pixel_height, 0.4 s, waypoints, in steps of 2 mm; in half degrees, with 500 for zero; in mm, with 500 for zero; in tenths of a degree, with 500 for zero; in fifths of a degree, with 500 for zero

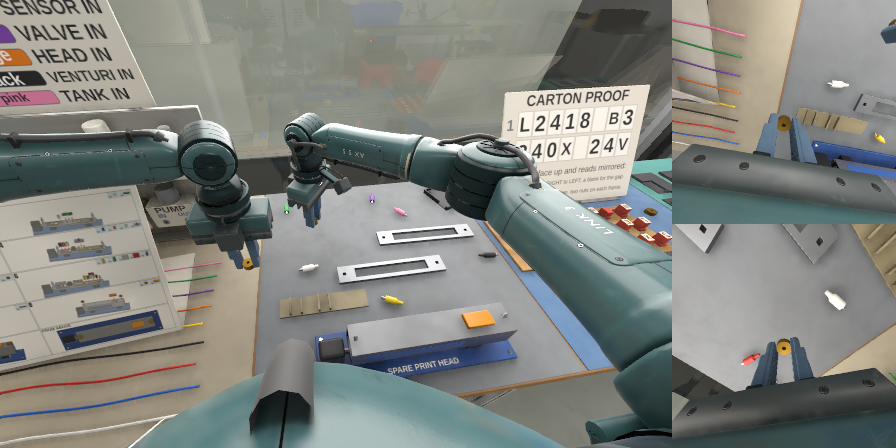R -53 429 449, 0 100 0, -41 1 -91, 19. L -156 372 283, -1 100 0, 99 1 13, 18. Base. Head -8 45. Camera 1299, 0 71 71, 100 0 0

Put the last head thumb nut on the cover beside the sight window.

R338220449499411500492 L247259463500500500492 B500500500
